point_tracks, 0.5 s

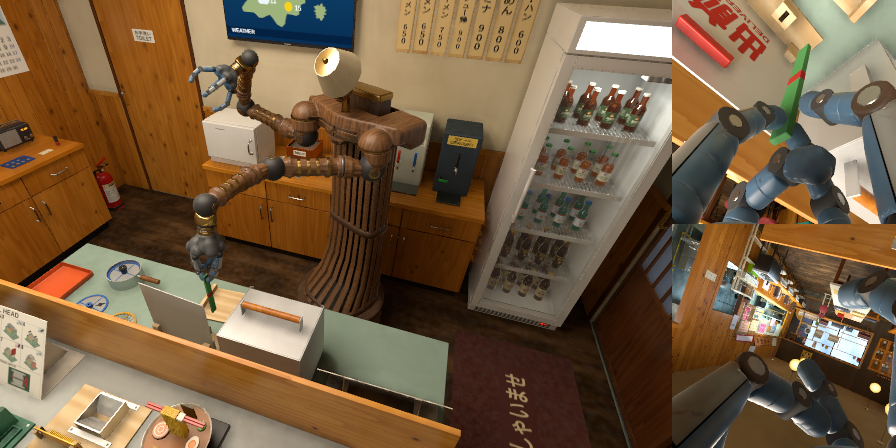R -600 -590 1638, -68 69 -25, 52 21 -83, 0, tips 0 34 122, 74 0 179, 0 32 179, -75 0 179. L -480 195 1327, -13 92 38, 33 -32 89, 0, tips 0 32 179, 11 0 180, 0 26 113, -11 0 180. Base. Camera 1319, 3 -80 -60
0: (223.3, 78.0, 1.668)
1: (202.9, 93.7, 1.647)
2: (203.9, 93.3, 1.630)
3: (0.000, 0.034, 0.122)
4: (0.074, 0.000, 0.179)
5: (0.000, 0.032, 0.179)
6: (-0.075, 0.000, 0.179)
10: (204.9, 246.8, 1.282)
11: (206.8, 274.5, 1.336)
12: (203.2, 277.0, 1.318)
13: (0.000, 0.032, 0.179)
14: (0.011, 0.000, 0.180)
15: (0.000, 0.026, 0.113)
16: (-0.011, 0.000, 0.180)
base: (0.000, 0.000, 0.000)

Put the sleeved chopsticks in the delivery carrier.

0: (223.1, 78.0, 1.668)
1: (202.8, 93.8, 1.646)
2: (203.8, 93.4, 1.630)
5: (0.000, 0.033, 0.179)
10: (220.5, 226.6, 1.225)
11: (222.4, 256.5, 1.279)
12: (219.0, 258.8, 1.262)
13: (0.000, 0.033, 0.179)
14: (-0.004, 0.000, 0.171)
15: (0.000, 0.026, 0.114)
16: (0.004, 0.000, 0.171)
